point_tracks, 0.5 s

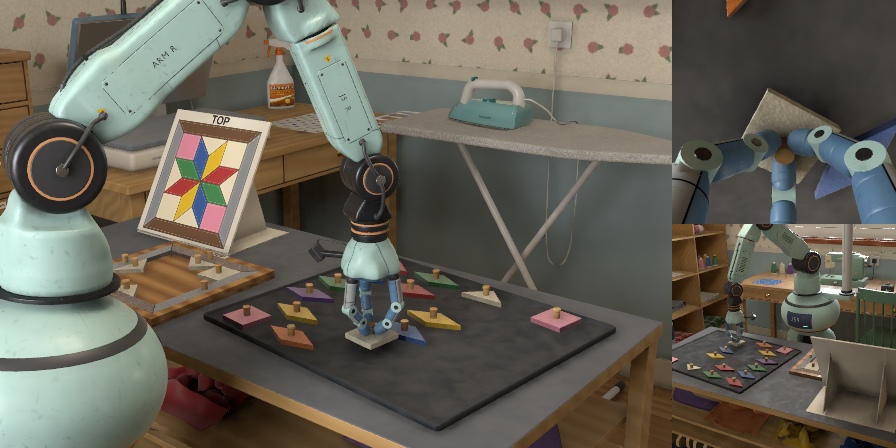R 56 163 1439, 2 95 30, 77 -21 60, 8, tips 0 -11 146, 10 6 146, -11 6 146. Base. Camera 1413, -2 -95 -30
0: (369.2, 253.6, 1.403)
1: (363.6, 326.4, 1.431)
2: (376.5, 321.6, 1.448)
3: (0.000, -0.011, 0.146)
4: (0.010, 0.006, 0.146)
5: (-0.011, 0.006, 0.146)
base: (0.000, 0.000, 0.000)

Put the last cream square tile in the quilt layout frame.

0: (308.5, 226.4, 1.453)
1: (306.1, 296.6, 1.483)
2: (315.3, 293.4, 1.495)
3: (0.000, -0.006, 0.144)
4: (0.004, 0.002, 0.142)
5: (-0.004, 0.002, 0.143)
